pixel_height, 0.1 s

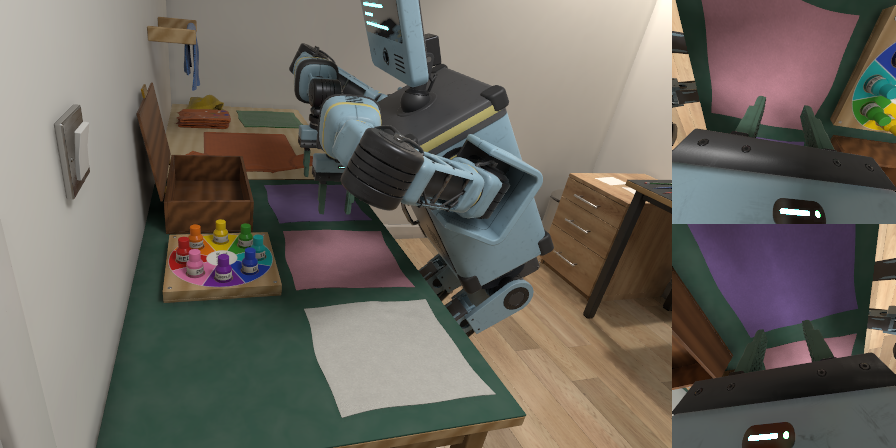R -4 426 1160, 0 100 0, 98 0 21, 50. L 43 426 939, 0 100 0, -98 0 -20, 50. Base. Camera 551, 5 44 89, 99 -11 0

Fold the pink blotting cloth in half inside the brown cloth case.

R317171125500500500500 L334207124500500500500 B492528500
